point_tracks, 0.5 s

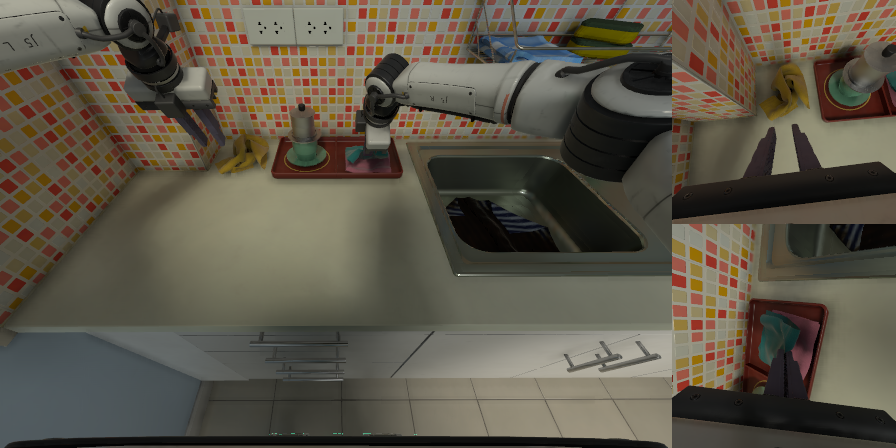R 87 -202 660, 0 14 99, 0 99 -14, 3. L -287 -196 556, -2 28 96, 100 -4 3, 30. Base. Head 0 49. Camera 427, 0 -66 -75
0: (374.0, 125.3, 0.541)
1: (366.8, 145.4, 0.662)
2: (367.0, 153.1, 0.658)
10: (179.8, 97.8, 0.441)
11: (221.8, 137.9, 0.557)
12: (199.8, 138.5, 0.555)
base: (0.000, 0.000, 0.000)
head: (0.001, 0.849)

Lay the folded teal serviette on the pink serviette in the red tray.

0: (374.1, 131.2, 0.541)
1: (367.0, 151.4, 0.661)
2: (367.1, 159.4, 0.657)
10: (179.8, 97.8, 0.441)
11: (221.8, 137.8, 0.557)
12: (199.8, 138.4, 0.555)
